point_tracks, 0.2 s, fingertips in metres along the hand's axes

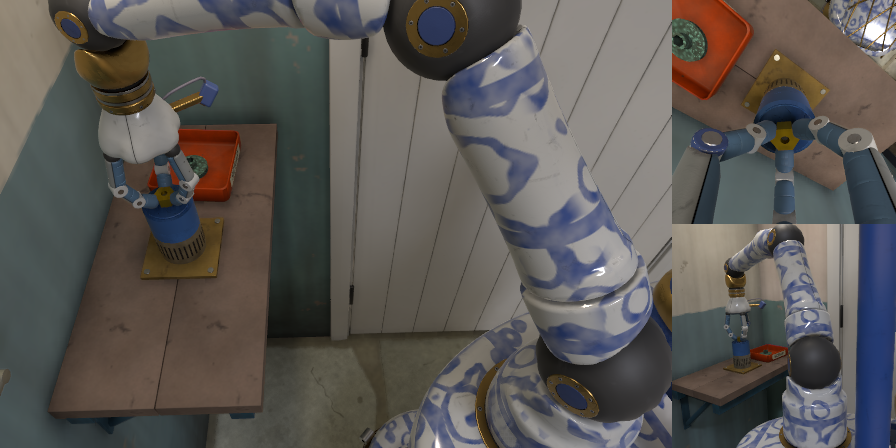R -222 -41 682, 0 62 78, 12 78 -62, 17, tips 0 -16 145, 15 8 145, -14 9 146. Base. Camera 632, 1 -62 -78
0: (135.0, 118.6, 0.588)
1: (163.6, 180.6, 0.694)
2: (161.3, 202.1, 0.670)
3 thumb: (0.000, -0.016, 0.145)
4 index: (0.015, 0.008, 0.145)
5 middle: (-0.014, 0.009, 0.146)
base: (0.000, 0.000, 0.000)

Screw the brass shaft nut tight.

0: (134.6, 117.3, 0.587)
1: (166.8, 184.4, 0.687)
2: (157.4, 196.4, 0.674)
3 thumb: (0.000, 0.000, 0.137)
4 index: (-0.005, -0.003, 0.132)
5 middle: (0.007, -0.005, 0.132)
